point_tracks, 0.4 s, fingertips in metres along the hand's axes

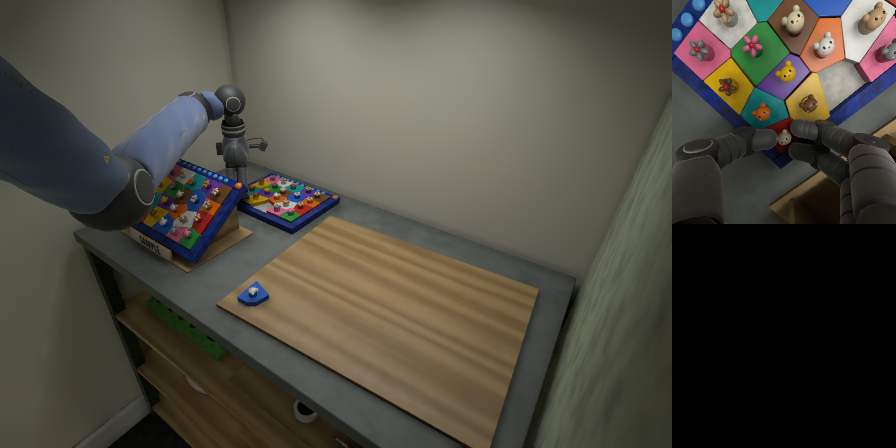R -270 -87 1123, -2 84 54, 14 54 -83, 14, tips 0 -19 159, 15 17 160, -15 17 160. Base. Camera 563, 2 -84 -54
0: (235.5, 153.4, 1.058)
1: (240.7, 190.0, 1.137)
2: (240.0, 195.5, 1.109)
3 thumb: (0.000, -0.019, 0.159)
4 index: (0.015, 0.017, 0.160)
5 middle: (-0.015, 0.017, 0.160)
base: (0.000, 0.000, 0.000)

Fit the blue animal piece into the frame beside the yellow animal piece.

0: (235.6, 147.8, 1.048)
1: (240.7, 185.1, 1.127)
2: (240.2, 190.6, 1.098)
3 thumb: (0.000, -0.020, 0.159)
